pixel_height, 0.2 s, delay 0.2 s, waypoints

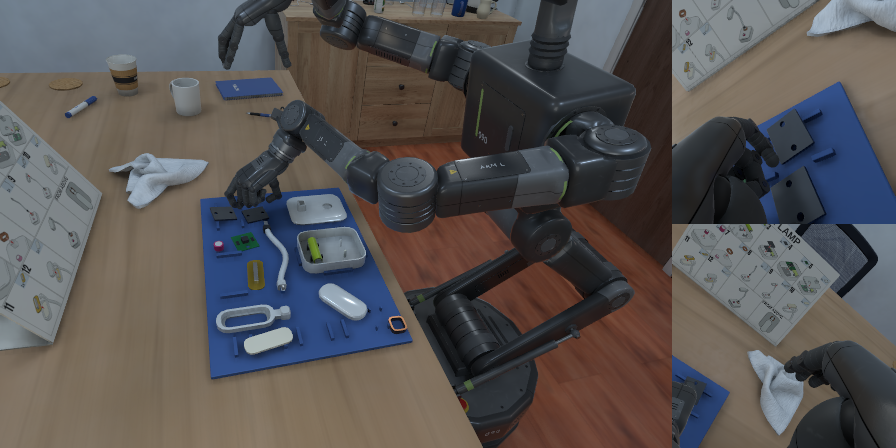R -131 299 879, 0 100 0, -96 0 -27, 96, tips 15 -12 123, 21 106 124, 4 106 125, -13 107 122, -28 104 102. L -133 592 800, 0 100 0, 89 0 46, 34, tips 15 -13 110, 15 -81 111, 6 -43 74, -10 -40 66, -22 -40 59. Base. Camera 626, 5 62 78, 100 -8 0

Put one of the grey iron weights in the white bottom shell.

R256061327 L254211016500500500500t500500500i500500500m500500500r500500500l500500499 B500500500
